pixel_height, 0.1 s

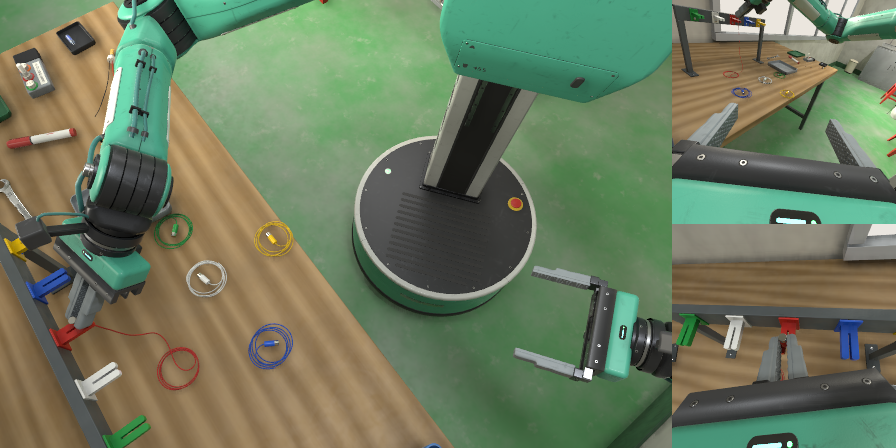R -330 627 155, -47 67 -57, -77 0 64, 9. L 276 664 167, -92 19 35, 34 -6 94, 110. Camera 871, 0 91 41, 100 -1 0

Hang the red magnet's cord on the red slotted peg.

R075316241500500500491 L532312207500500500500
